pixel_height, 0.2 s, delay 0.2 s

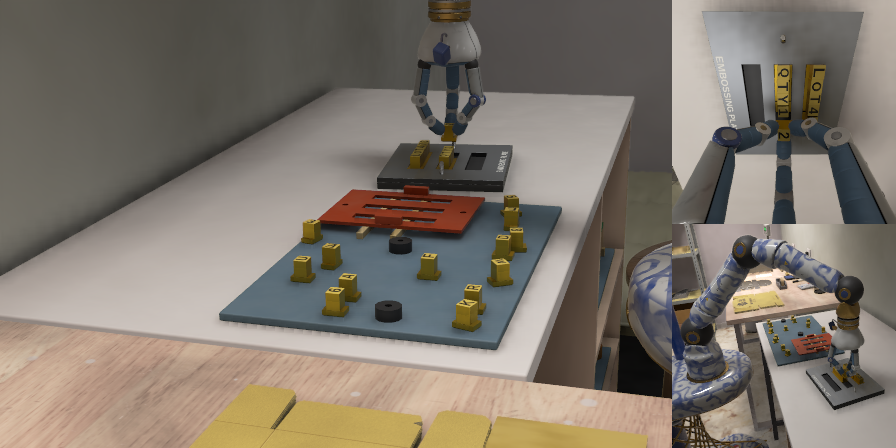R 151 331 1486, 0 100 0, -74 0 68, 13, tips 0 -15 146, 13 7 146, -11 6 145. Base. Camera 395, -1 31 95, 100 3 0

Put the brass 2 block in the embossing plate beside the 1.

R449133048497501500487t500505498i494495497m504499499 B500500500
